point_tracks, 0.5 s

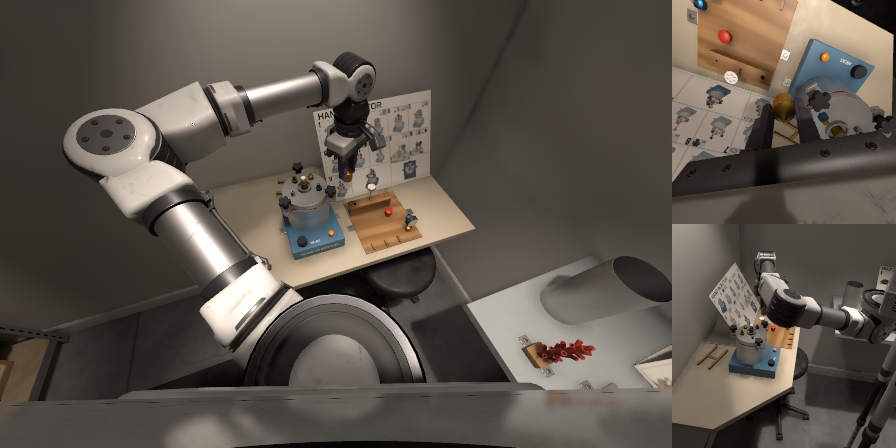R 30 -138 590, -1 57 82, -61 65 -46, 27. Base. Head -1 55. Camera 624, 0 -57 -82
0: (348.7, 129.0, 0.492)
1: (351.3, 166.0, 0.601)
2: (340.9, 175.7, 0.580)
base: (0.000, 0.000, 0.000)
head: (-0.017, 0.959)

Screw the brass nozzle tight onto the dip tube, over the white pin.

0: (301.9, 118.3, 0.465)
1: (307.2, 161.3, 0.569)
2: (307.8, 166.7, 0.557)
head: (-0.018, 0.959)
